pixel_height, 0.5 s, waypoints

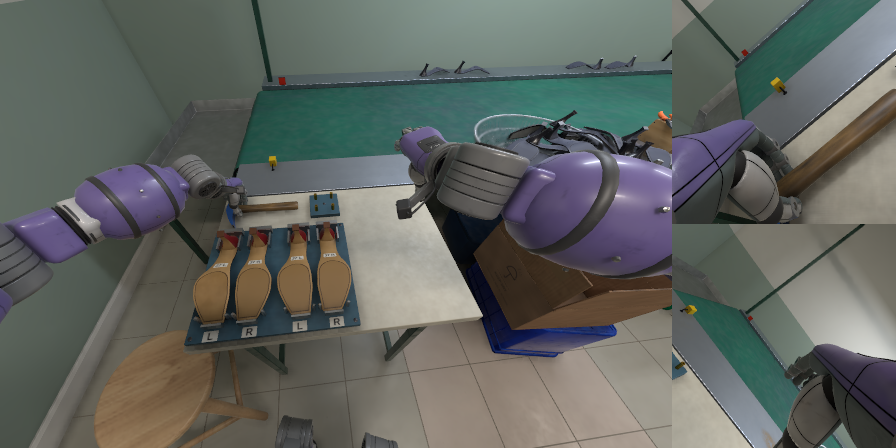R 154 283 382, 20 84 50, -28 -44 85, 96, tips 15 -12 123, 21 106 124, 4 106 126, -12 107 121. L -291 492 475, -5 100 -2, 5 -2 -100, 23, tips 17 -27 124, 24 -66 125, 7 -65 126, -10 -43 56. Base. Head 10 50. Camera 511, 0 77 64, 100 0 0

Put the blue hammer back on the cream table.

R410169227t500501500i500500501m500500500r500500500 L239207019500500500534t499518500i500480500m500480500r500504508 B500500500 E500500
